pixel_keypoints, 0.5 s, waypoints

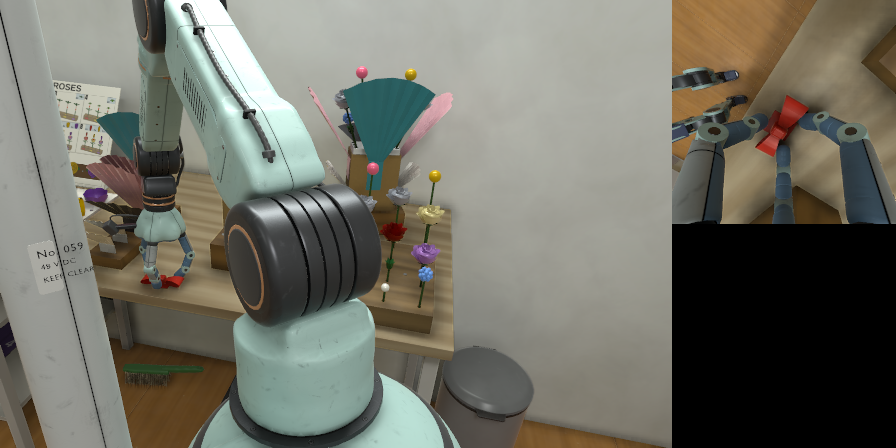R -354 105 1012, -8 92 37, 9 -36 93, 41, tips 0 -29 147, 25 14 146, -24 13 146. Base. Camera 570, 7 -88 -47

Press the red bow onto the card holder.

R325495500322583506333568493t500508500i494497501m505498501 B500500499
